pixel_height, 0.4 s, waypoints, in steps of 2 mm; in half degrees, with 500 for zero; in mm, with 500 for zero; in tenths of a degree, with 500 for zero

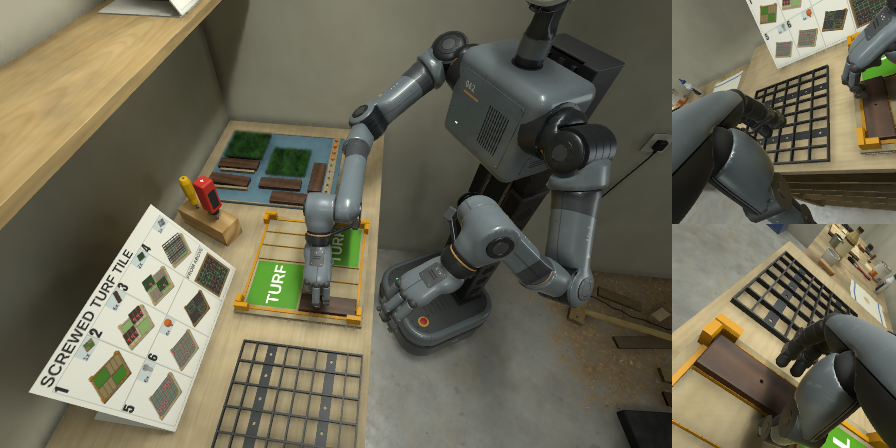R -32 789 431, 1 100 -1, -12 -1 -99, 55, tips 17 11 124, 27 82 125, 6 83 124, -13 40 67. L 149 633 316, 0 100 0, 93 0 38, 96, tips 17 13 122, 29 -106 123, 6 -107 125, -18 -107 121. Base. Camera 1726, 0 77 63, 100 0 0

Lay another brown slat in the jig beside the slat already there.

R305239475501500500501t500499500i500501500m500501501r500500500 L409300547500500500500 B500500500
